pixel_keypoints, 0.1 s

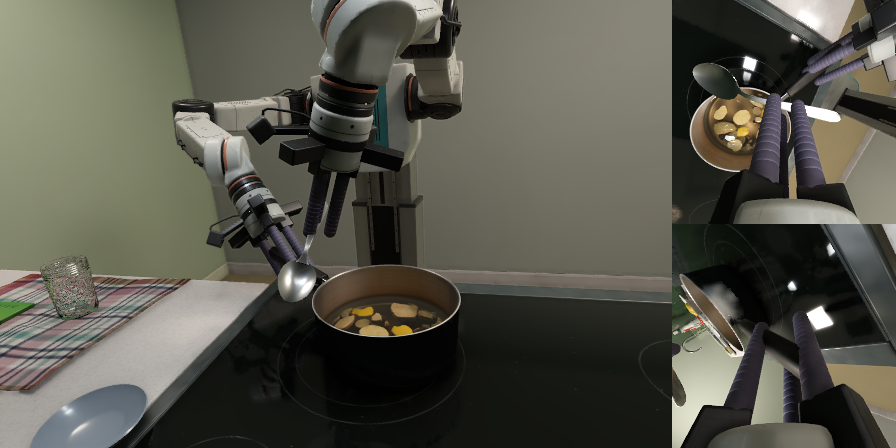R -62 81 607, 54 80 -25, -74 60 30, 35. L -23 2 486, -21 83 52, -31 -56 77, 16. Camera 304, -9 -95 -29

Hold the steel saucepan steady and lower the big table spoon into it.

R426486499471561502452584497 L539378488507491493512506522
